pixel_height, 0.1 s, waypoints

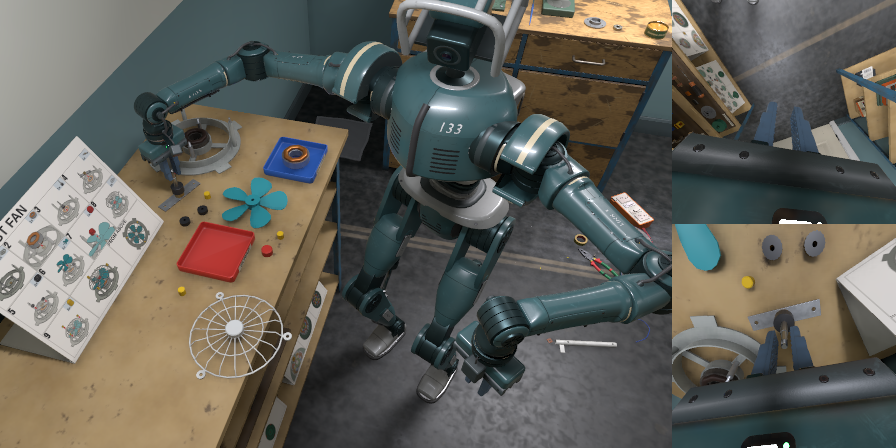R -452 980 1049, 0 100 0, -60 0 -80, 18. L 237 916 425, 0 100 0, 59 0 -81, 20. Base. Camera 1065, -1 75 66, 100 2 0

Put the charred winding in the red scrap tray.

R170168101 L477382149 B500500500
